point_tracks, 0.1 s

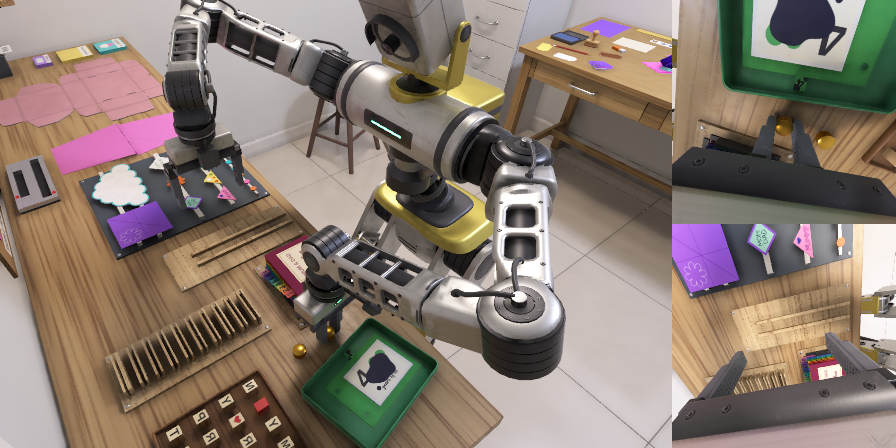R -244 -67 868, 0 73 68, 81 -40 43, 110. L -14 193 804, 0 73 68, -70 48 -53, 23. Base. Camera 697, 0 -73 -68
0: (196.8, 135.7, 0.786)
1: (178.2, 201.6, 0.840)
2: (240.0, 176.8, 0.896)
10: (326.5, 287.3, 0.723)
11: (318.8, 336.8, 0.793)
12: (335.5, 322.4, 0.815)
base: (0.000, 0.000, 0.000)

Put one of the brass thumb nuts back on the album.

0: (196.9, 135.7, 0.786)
1: (178.2, 201.5, 0.840)
2: (240.0, 176.8, 0.896)
10: (326.4, 285.9, 0.720)
11: (320.8, 333.9, 0.793)
12: (333.5, 322.9, 0.810)
